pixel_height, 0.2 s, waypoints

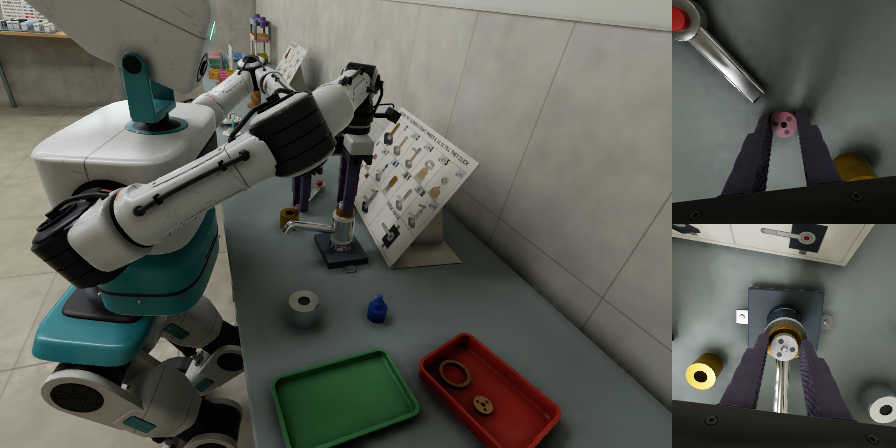R 57 391 715, 0 100 0, 24 0 -97, 34. L -54 516 907, 0 100 0, 57 0 -82, 27. Base. Camera 530, 5 53 85, 100 -9 0

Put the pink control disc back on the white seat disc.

R345199146500500500508 L299204014500500500473 B500500500
